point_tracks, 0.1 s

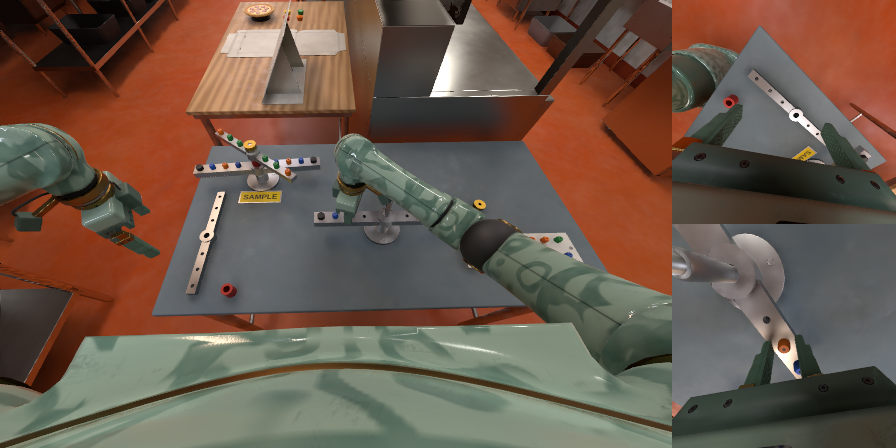R 39 -27 636, 1 51 86, -32 82 -48, 31. L -403 13 493, 1 51 86, -52 -73 44, 110. Base. Camera 617, 0 -51 -86
0: (351.6, 184.5, 0.533)
1: (351.9, 205.9, 0.648)
2: (346.5, 220.6, 0.624)
10: (93.9, 194.4, 0.390)
11: (140.5, 207.6, 0.522)
12: (150.7, 253.2, 0.465)
base: (0.000, 0.000, 0.000)

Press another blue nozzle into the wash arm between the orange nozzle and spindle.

0: (352.4, 181.1, 0.521)
1: (352.6, 203.5, 0.636)
2: (347.1, 218.4, 0.612)
10: (94.1, 194.4, 0.390)
11: (140.7, 207.6, 0.522)
12: (150.8, 253.1, 0.465)
